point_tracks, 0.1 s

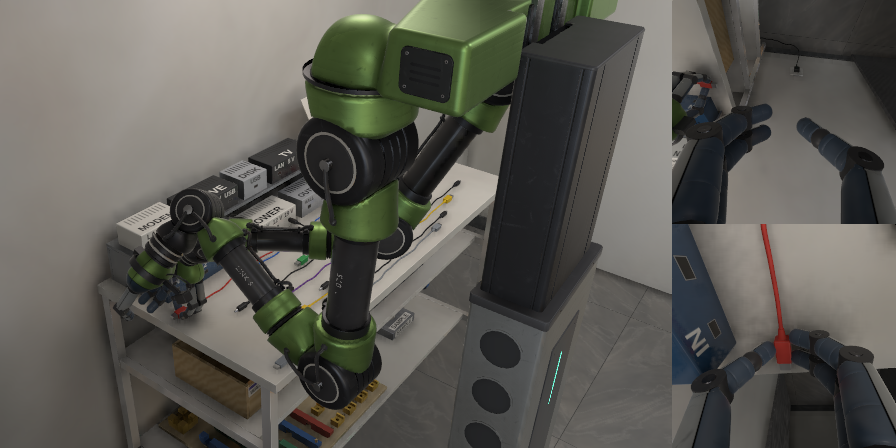R -335 183 1552, -16 84 51, 76 44 -48, 13, tips 0 -17 146, 12 13 146, -12 13 147. L -353 150 1269, -38 64 67, -58 41 -71, 24, tips 0 21 145, 12 -20 147, -12 -20 147. Base. Camera 1764, 3 -86 -51
0: (184.9, 261.8, 1.490)
1: (177.2, 302.8, 1.560)
2: (187.0, 310.2, 1.544)
3: (0.000, -0.017, 0.146)
4: (0.012, 0.013, 0.146)
5: (-0.012, 0.013, 0.147)
10: (151.5, 267.0, 1.189)
11: (128.5, 312.9, 1.254)
12: (147.4, 300.8, 1.285)
13: (0.000, 0.021, 0.145)
14: (0.012, -0.020, 0.147)
15: (-0.012, -0.020, 0.147)
base: (0.000, 0.000, 0.000)

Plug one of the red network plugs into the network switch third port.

0: (185.2, 262.8, 1.493)
1: (179.4, 305.2, 1.559)
2: (185.3, 309.7, 1.549)
3: (0.000, 0.003, 0.137)
4: (0.012, 0.001, 0.141)
5: (-0.012, 0.000, 0.141)
10: (151.3, 266.9, 1.189)
11: (128.3, 312.8, 1.254)
12: (147.3, 300.8, 1.285)
